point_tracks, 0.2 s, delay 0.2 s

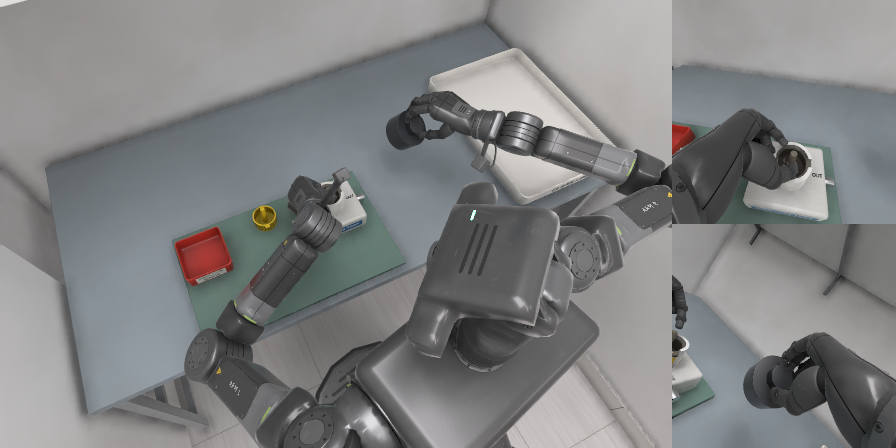R 182 -219 972, -49 9 87, -66 -69 -30, 30, tips 15 25 124, 21 71 125, 4 70 125, -12 66 122, -28 68 109. L -27 -76 992, 41 -6 91, 77 55 -31, 16, tips 15 -25 124, 15 -69 125, 6 -43 74, -10 -40 66, -22 -39 60. Base. Camera 1825, 0 -48 -88
0: (455.6, 108.3, 0.868)
1: (423.1, 133.7, 0.980)
2: (409.6, 116.6, 0.964)
3: (0.015, 0.025, 0.124)
4: (0.021, 0.071, 0.125)
5: (0.004, 0.070, 0.125)
6: (-0.012, 0.066, 0.122)
7: (-0.028, 0.068, 0.109)
10: (297.3, 189.6, 0.883)
11: (329.1, 194.1, 0.986)
12: (317.2, 185.8, 0.997)
13: (0.015, -0.025, 0.124)
14: (0.015, -0.069, 0.125)
15: (0.006, -0.043, 0.074)
16: (-0.010, -0.040, 0.066)
17: (-0.022, -0.039, 0.060)
base: (0.000, 0.000, 0.000)

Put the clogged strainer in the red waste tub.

0: (455.4, 108.1, 0.868)
1: (420.9, 131.0, 0.977)
2: (411.4, 119.0, 0.967)
3: (0.019, 0.064, 0.107)
4: (0.020, 0.047, 0.117)
5: (0.005, 0.056, 0.120)
6: (-0.012, 0.065, 0.122)
7: (-0.027, 0.068, 0.109)
10: (300.9, 189.6, 0.898)
11: (330.3, 192.8, 1.003)
12: (321.6, 186.8, 1.011)
13: (0.015, -0.032, 0.124)
14: (0.015, -0.062, 0.125)
15: (0.006, -0.044, 0.075)
16: (-0.011, -0.040, 0.066)
